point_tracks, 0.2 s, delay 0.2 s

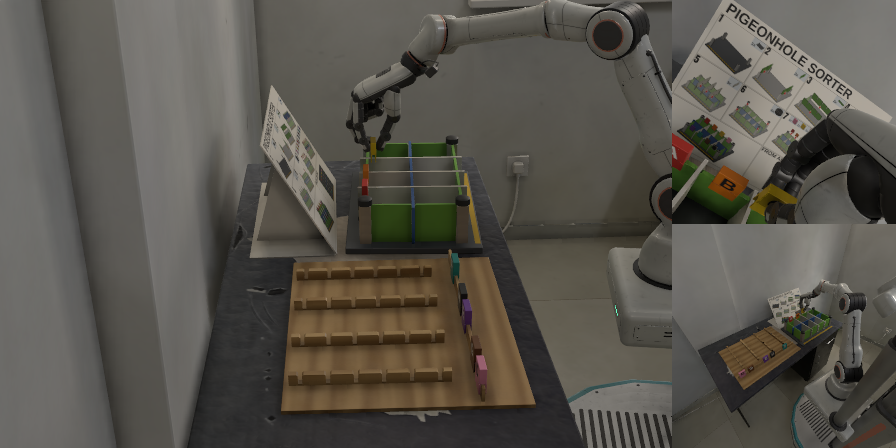R 87 -191 2159, -4 91 42, -100 -7 5, 8, tips 21 51 177, 34 80 179, 9 82 178, -15 61 79, -31 60 72. Base. Camera 941, -3 -90 -43
0: (375.2, 91.9, 2.109)
1: (378.2, 141.8, 2.159)
2: (366.3, 141.0, 2.160)
3: (0.021, 0.051, 0.177)
4: (0.034, 0.080, 0.179)
5: (0.009, 0.082, 0.178)
6: (-0.015, 0.061, 0.079)
7: (-0.031, 0.060, 0.072)
base: (0.000, 0.000, 0.000)

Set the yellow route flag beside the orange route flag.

0: (368.0, 94.1, 2.146)
1: (368.9, 142.9, 2.196)
2: (360.6, 142.2, 2.197)
3: (0.023, 0.065, 0.173)
4: (0.033, 0.072, 0.176)
5: (0.009, 0.076, 0.175)
6: (-0.015, 0.062, 0.079)
